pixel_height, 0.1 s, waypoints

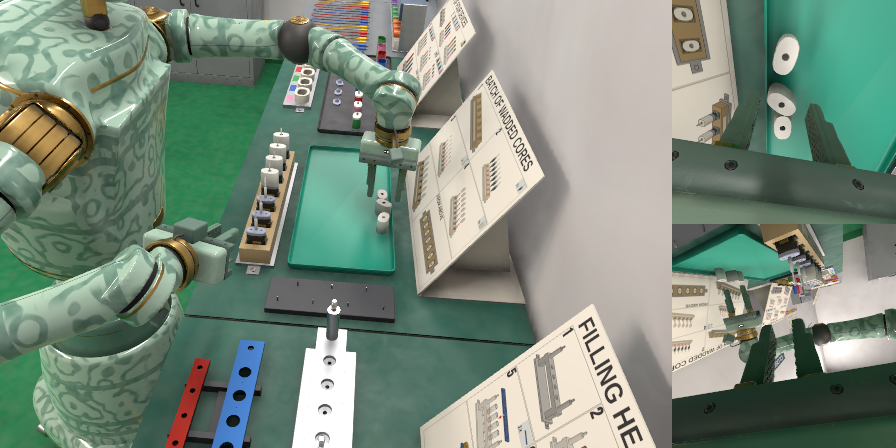R -141 512 640, 31 33 89, -94 -1 33, 18. L 132 612 924, 0 100 0, -97 0 23, 46. Base. Camera 678, 3 60 80, 100 -5 0

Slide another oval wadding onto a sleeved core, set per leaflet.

R222233166 L383197067500422500500 B500500500
